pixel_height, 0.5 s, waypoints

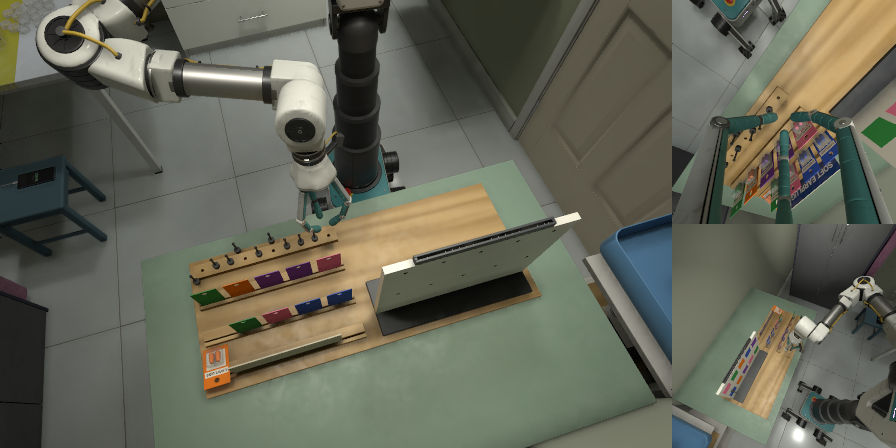R -55 768 388, 5 99 -14, 42 -15 -89, 23, tips 0 -18 199, 16 9 200, -16 10 200. Base. Camera 889, -3 90 44, 100 4 0

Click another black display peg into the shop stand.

R312225094516498506500t500501500i500499499m500499500 B500500500
